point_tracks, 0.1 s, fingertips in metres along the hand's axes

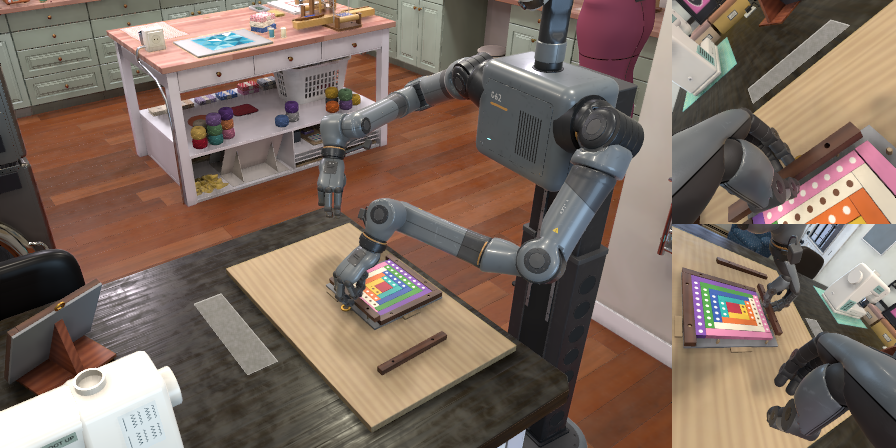R 0 -39 1718, 3 85 52, -20 51 -83, 24, tips 17 27 123, 25 67 125, 6 67 124, -13 40 66. L 41 170 1521, 12 80 58, 82 -41 40, 13, tips 17 -32 123, 25 -61 125, 6 -61 124, -13 -42 56. Base. Camera 997, -2 -85 -52
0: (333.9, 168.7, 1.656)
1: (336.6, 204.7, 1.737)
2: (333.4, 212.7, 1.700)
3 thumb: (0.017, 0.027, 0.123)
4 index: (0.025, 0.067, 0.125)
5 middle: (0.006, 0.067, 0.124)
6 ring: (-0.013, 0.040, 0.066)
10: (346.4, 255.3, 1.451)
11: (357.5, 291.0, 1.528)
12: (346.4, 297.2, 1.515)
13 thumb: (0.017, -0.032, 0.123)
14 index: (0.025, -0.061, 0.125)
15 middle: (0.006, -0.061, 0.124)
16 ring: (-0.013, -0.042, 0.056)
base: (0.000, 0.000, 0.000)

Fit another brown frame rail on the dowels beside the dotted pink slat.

0: (333.9, 168.8, 1.656)
1: (336.6, 204.7, 1.737)
2: (333.5, 212.7, 1.701)
3 thumb: (0.017, 0.027, 0.124)
4 index: (0.025, 0.066, 0.125)
5 middle: (0.006, 0.066, 0.124)
6 ring: (-0.013, 0.041, 0.066)
10: (346.4, 256.1, 1.452)
11: (355.3, 292.9, 1.526)
12: (348.5, 296.7, 1.518)
13 thumb: (0.018, -0.041, 0.121)
14 index: (0.025, -0.055, 0.123)
15 middle: (0.006, -0.058, 0.123)
base: (0.000, 0.000, -0.001)
